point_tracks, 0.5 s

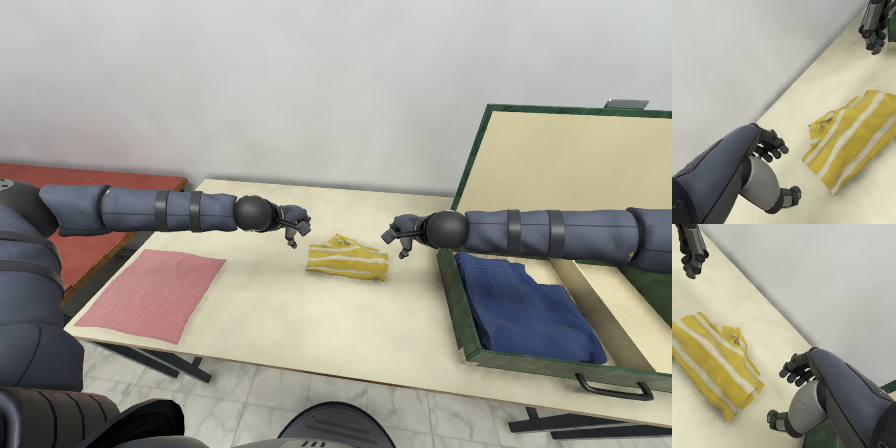R 173 58 623, -1 64 77, -14 -76 63, 49, tips 15 15 124, 21 79 126, 4 79 125, -12 80 122, -27 82 109. L -105 34 648, 4 65 76, -38 72 -59, 50, tips 15 -14 124, 21 -79 126, 4 -79 126, -12 -80 122, -27 -82 109. Base. Head 10 45. Camera 615, 0 -71 -71
0: (408.6, 215.1, 0.531)
1: (401.2, 254.5, 0.601)
2: (393.4, 234.1, 0.645)
3: (0.015, 0.015, 0.124)
4: (0.021, 0.079, 0.126)
5: (0.004, 0.079, 0.125)
6: (-0.012, 0.080, 0.122)
7: (-0.027, 0.082, 0.109)
10: (290.9, 205.6, 0.557)
11: (292.8, 244.1, 0.628)
12: (304.1, 226.1, 0.669)
13: (0.015, -0.014, 0.124)
14: (0.021, -0.079, 0.126)
15: (0.004, -0.079, 0.126)
16: (-0.012, -0.080, 0.122)
17: (-0.027, -0.082, 0.109)
base: (0.000, 0.000, 0.000)
head: (0.173, 0.786)

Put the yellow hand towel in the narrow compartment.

0: (402.3, 218.4, 0.551)
1: (395.4, 256.5, 0.620)
2: (389.0, 237.0, 0.664)
3: (0.015, 0.016, 0.124)
5: (0.004, 0.078, 0.125)
6: (-0.012, 0.079, 0.122)
10: (294.7, 209.8, 0.577)
11: (296.2, 247.3, 0.646)
12: (306.6, 229.6, 0.688)
